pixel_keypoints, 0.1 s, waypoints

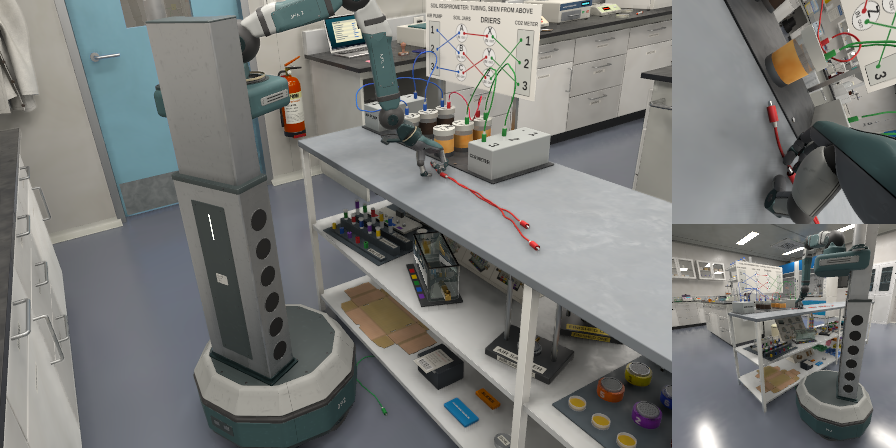R 309 -147 1678, 25 96 12, 89 -28 37, 9, tips 18 29 106, 18 64 107, 7 44 74. Base. Camera 1437, -8 -89 -44

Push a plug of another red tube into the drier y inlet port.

R594372500597431499607427501t500500500i500501501m500500500 B500500500
